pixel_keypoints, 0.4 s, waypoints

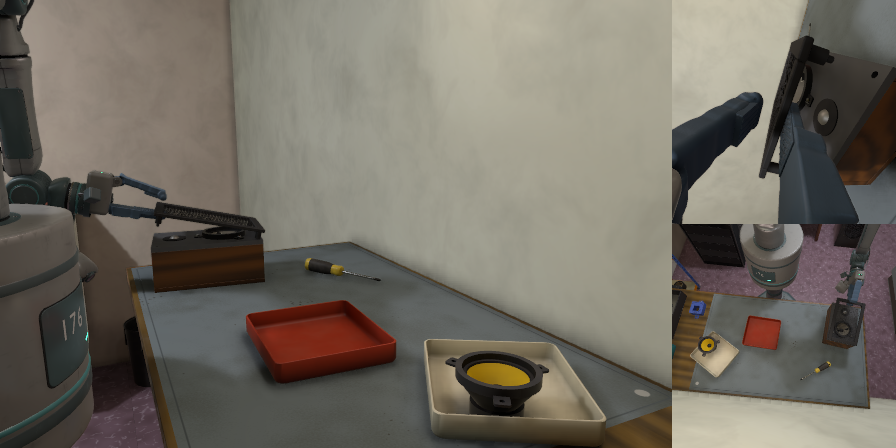R -370 -27 1121, 93 15 34, -20 97 12, 24. Base. Camera 1140, -2 -98 -19

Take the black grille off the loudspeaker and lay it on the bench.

R265462500327470501325484499 B500500500
